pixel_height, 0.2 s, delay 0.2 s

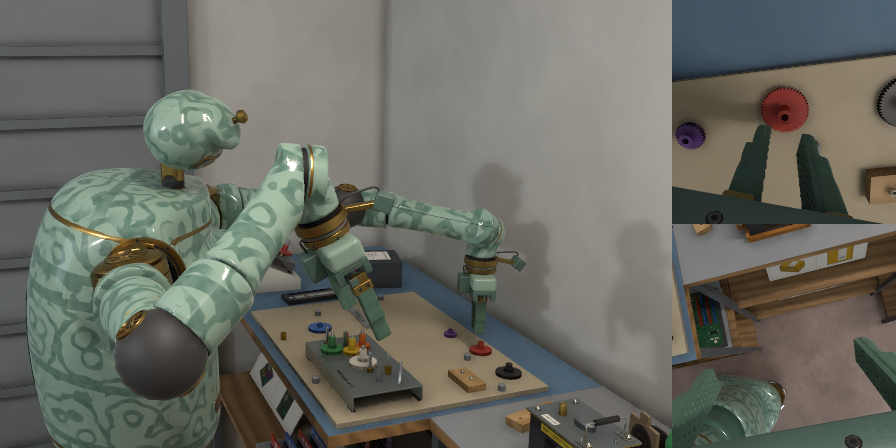R 37 364 978, 39 91 14, 34 0 -94, 110. L 303 606 1558, 0 100 0, 1 0 -100, 23. Base. Camera 680, 0 24 97, 100 0 0

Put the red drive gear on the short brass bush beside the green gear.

R362312316 L480338042500500500500 B500500500
